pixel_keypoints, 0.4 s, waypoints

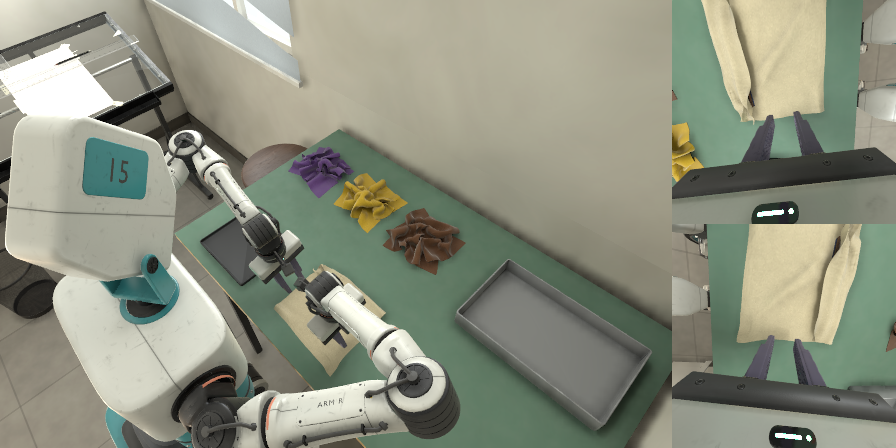R 30 269 1042, 20 54 82, 70 -66 26, 36. L -114 155 1153, 20 54 82, -70 66 -26, 36. Base. Camera 1025, -7 -65 -76

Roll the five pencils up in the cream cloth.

R490654481486702473505673482 L432566484433615477452591485 B500500500
